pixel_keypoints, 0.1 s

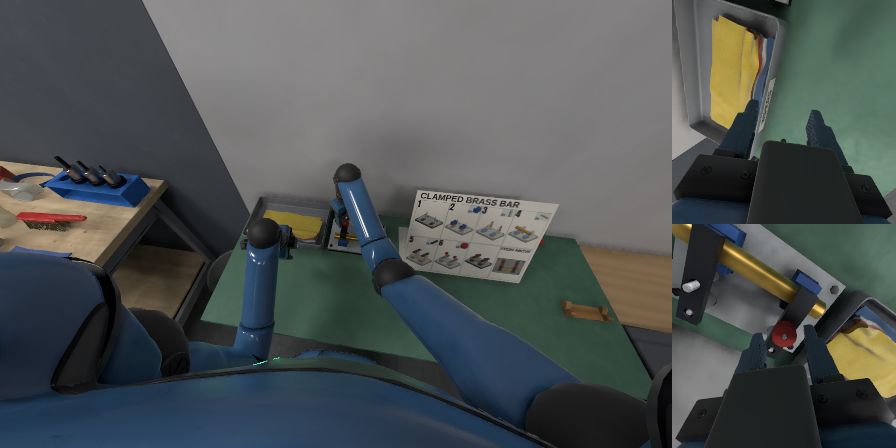R 35 -14 843, 0 57 82, -84 44 -30, 46. L -155 76 742, 5 24 97, -6 97 -23, 58. Base. Head 9 54. Camera 1621, 0 -58 -81

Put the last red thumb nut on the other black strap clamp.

R509458482515483487502497484 L442524500
